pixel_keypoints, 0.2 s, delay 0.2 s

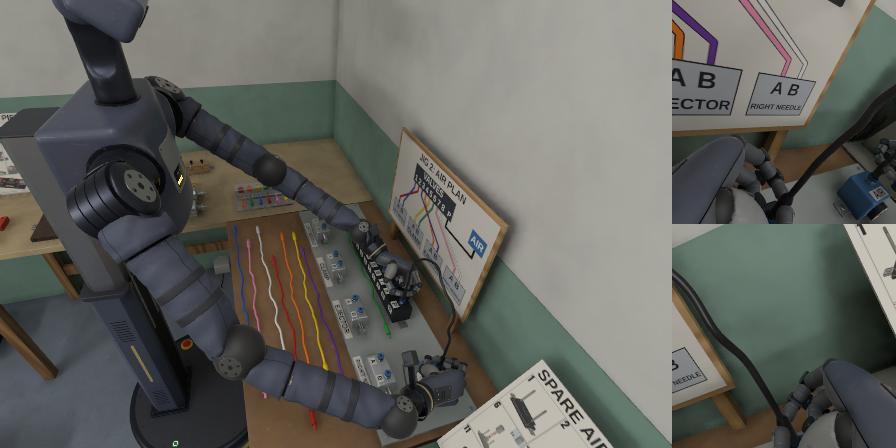R 244 311 821, 14 -15 98, 99 5 -14, 0, tips 20 36 106, 19 57 108, 7 45 63, -10 43 56, -22 42 51. L 186 200 953, 5 95 -31, -99 1 -10, 0, tips 18 -35 106, 19 -55 109, 7 -45 63, -10 -43 56, -22 -42 51. Base. Camera 843, 4 -78 -63

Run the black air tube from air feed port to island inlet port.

R611752515596705513605706514t501518490i504482487m500500500r500500500l500500500 L561550514562614516569614517t503480488i504519486m500500500r499501500l500500500 B500500500
